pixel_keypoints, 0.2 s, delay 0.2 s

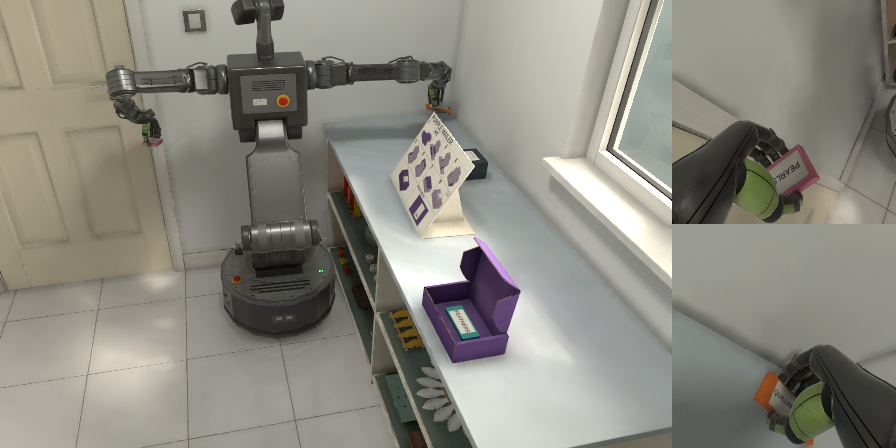R 441 -539 2675, 7 83 55, -5 -55 84, 35, tips 16 22 124, 21 72 125, 4 72 125, -12 67 121, -27 69 109. L -762 -347 2440, -1 83 56, -34 53 -78, 45, tips 15 -17 124, 21 -77 125, 4 -77 125, -13 -77 122, -27 -74 109. Base. Camera 1905, 1 -83 -56

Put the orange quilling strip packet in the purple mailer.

R588267480587309483586304478t501519495i500489498m500493498r500499499l500500500 L312334500313378502320370497t499480496i500511499m500506499r500503500l500500500 B500500500
